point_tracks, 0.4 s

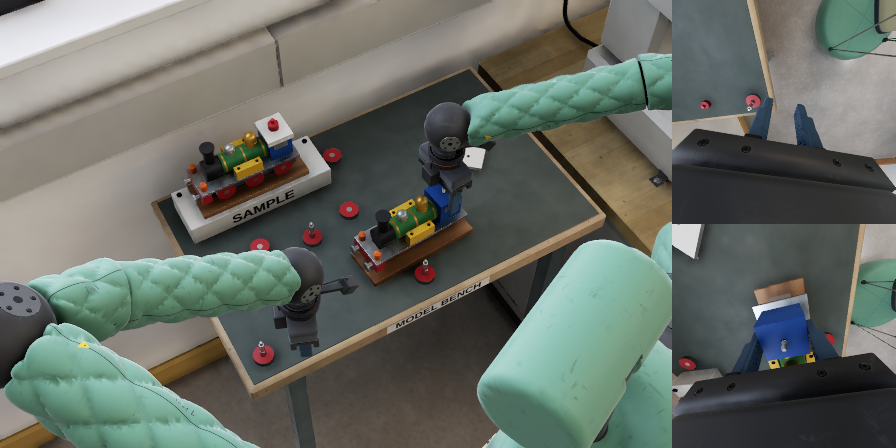R 213 -54 1811, 5 58 81, 53 67 -51, 57. L -54 201 1563, 4 58 81, 12 80 -58, 31. Base. Camera 1552, -4 -59 -81
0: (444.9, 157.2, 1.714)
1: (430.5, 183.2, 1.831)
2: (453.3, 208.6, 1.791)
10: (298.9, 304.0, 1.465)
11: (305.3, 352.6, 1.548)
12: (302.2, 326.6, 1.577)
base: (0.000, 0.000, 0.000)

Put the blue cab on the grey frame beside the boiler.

0: (445.3, 157.5, 1.713)
1: (429.3, 181.8, 1.833)
2: (455.4, 210.7, 1.788)
10: (298.9, 304.3, 1.464)
11: (305.3, 352.9, 1.547)
12: (302.2, 326.9, 1.576)
